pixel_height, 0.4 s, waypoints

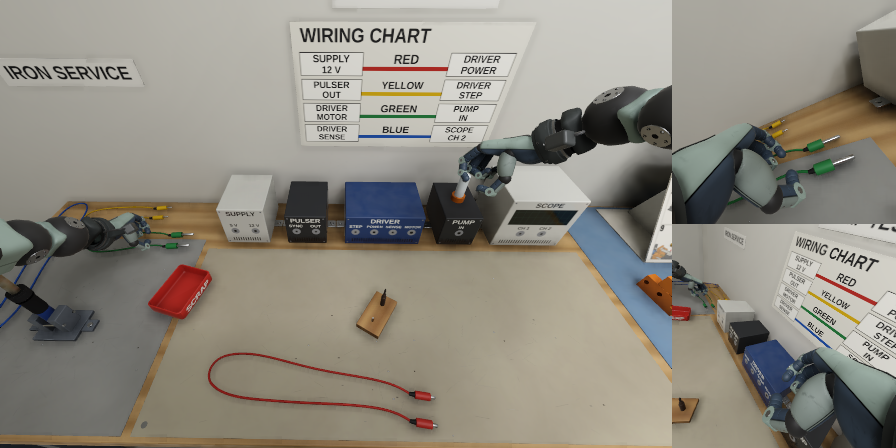R 237 318 406, -40 90 -19, -43 0 90, 11, tips 14 23 90, 15 56 91, 5 37 63, -9 34 55. L -449 524 469, 28 94 21, 37 9 -92, 11, tips 14 -22 90, 14 -56 92, 5 -36 62, -9 -34 55. Base. Head 0 45. Camera 570, 0 71 70, 100 0 0

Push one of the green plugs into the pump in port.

R469187251500500500501t500500500i500499500m501500500r500500500 L167244012504505488501t500500500i500500500m500500500r500500500 B500500500
